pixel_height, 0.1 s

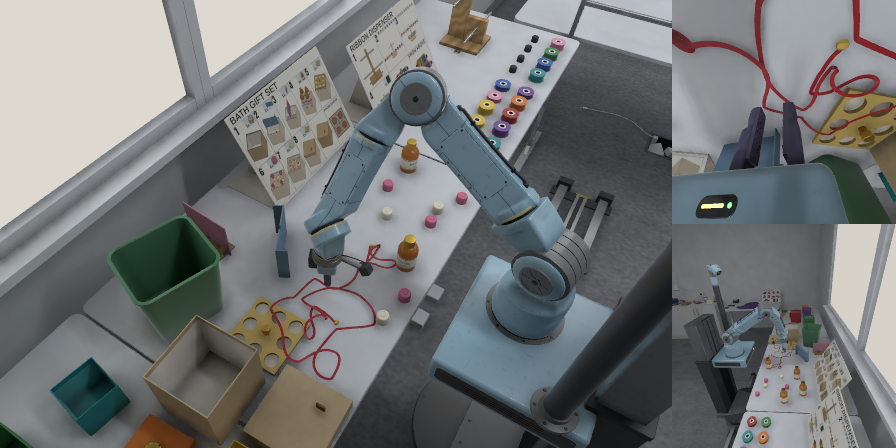R -14 1021 697, 0 100 0, -13 0 -99, 22. Base. Camera 1093, 0 76 65, 100 -1 0

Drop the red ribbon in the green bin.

R332279053501497500500
